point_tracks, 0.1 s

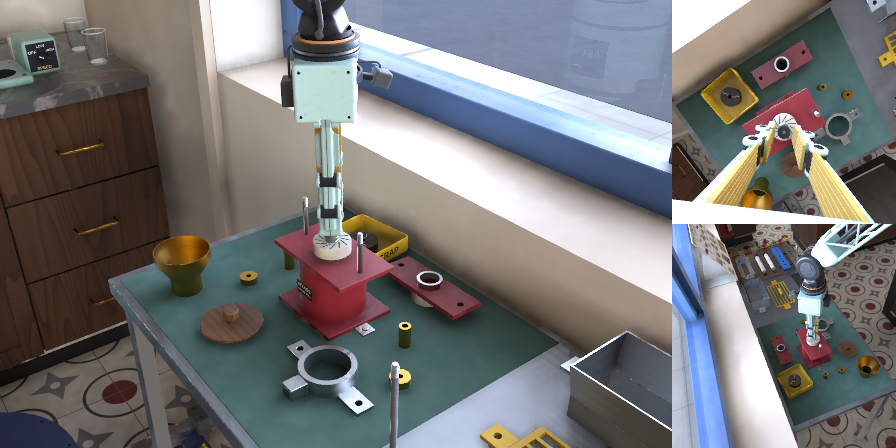R -7 -17 1062, 2 87 49, -4 49 -87, 34. Base. Camera 677, -2 -87 -49
0: (327.6, 136.1, 1.003)
1: (330.9, 203.1, 1.086)
2: (329.0, 220.8, 1.039)
base: (0.000, 0.000, 0.000)

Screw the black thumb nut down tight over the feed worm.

0: (327.6, 136.0, 1.003)
1: (329.5, 203.0, 1.086)
2: (330.4, 220.7, 1.039)
